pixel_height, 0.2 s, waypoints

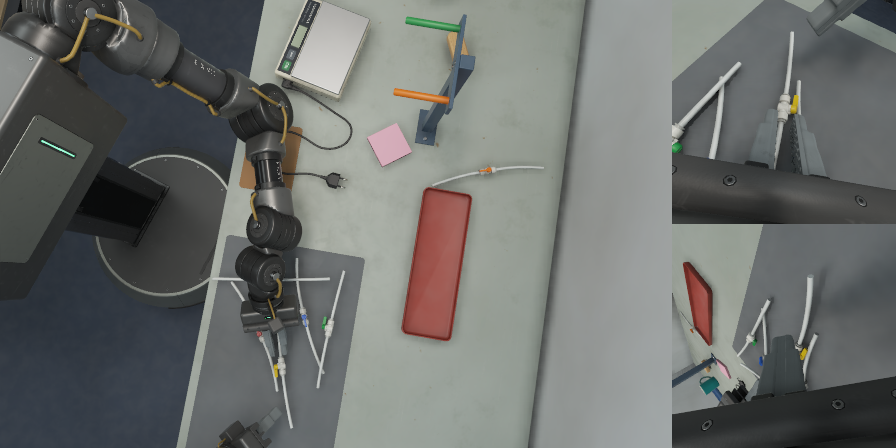R -119 1096 -272, 53 72 44, -57 69 -45, 0. L -115 1125 -145, 11 59 -80, -99 0 -13, 14. Base. Camera 1175, 1 99 10, 100 -1 0

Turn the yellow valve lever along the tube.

R271411074486488488501 L277346049501500498500 B500500500
